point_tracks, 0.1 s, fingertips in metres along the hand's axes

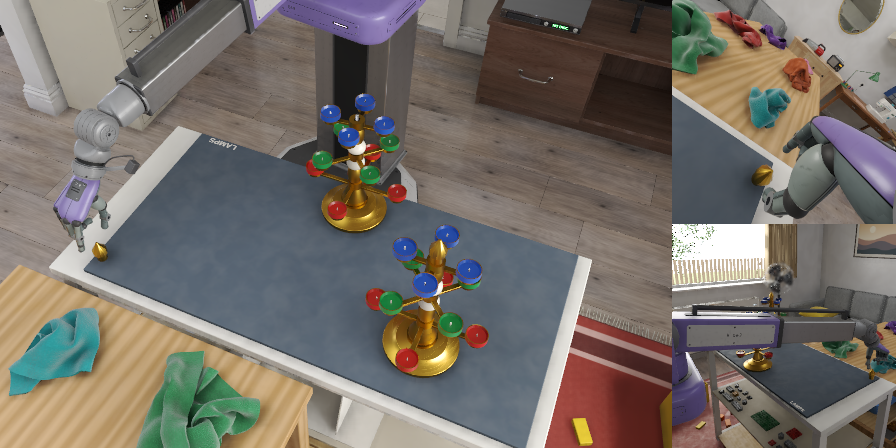R -508 25 1401, 0 65 76, -47 67 -58, 32, tips 15 12 122, 15 82 123, 7 36 87, -9 32 78, -19 32 70. Base. Camera 1163, 0 -65 -76
0: (74.2, 195.4, 1.310)
1: (99.5, 226.5, 1.416)
2: (82.6, 243.4, 1.386)
3 thumb: (0.015, 0.012, 0.122)
4 index: (0.015, 0.082, 0.123)
5 middle: (0.007, 0.036, 0.087)
6 ring: (-0.009, 0.032, 0.078)
7 little: (-0.019, 0.032, 0.070)
base: (0.000, 0.000, 0.000)

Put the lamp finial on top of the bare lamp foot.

0: (76.5, 198.9, 1.319)
1: (100.9, 230.0, 1.424)
2: (85.2, 245.9, 1.396)
3 thumb: (0.015, 0.015, 0.122)
4 index: (0.016, 0.078, 0.123)
5 middle: (0.006, 0.036, 0.087)
6 ring: (-0.009, 0.031, 0.077)
7 little: (-0.018, 0.033, 0.071)
